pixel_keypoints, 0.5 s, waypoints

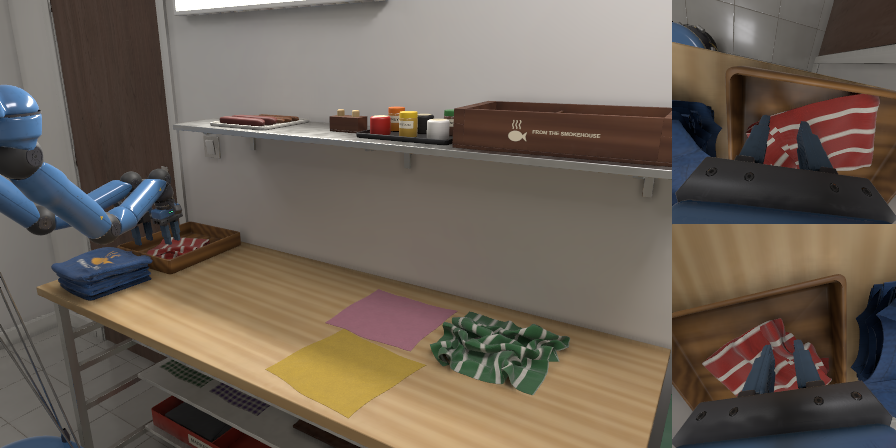R -587 53 1955, 8 92 38, -56 36 -75, 29. L -714 57 2026, 7 93 37, 57 -34 75, 39. Base. Camera 724, -2 -95 -30

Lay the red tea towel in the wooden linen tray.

R322478474334522474320531469 L310472514324512516309522513 B500500500
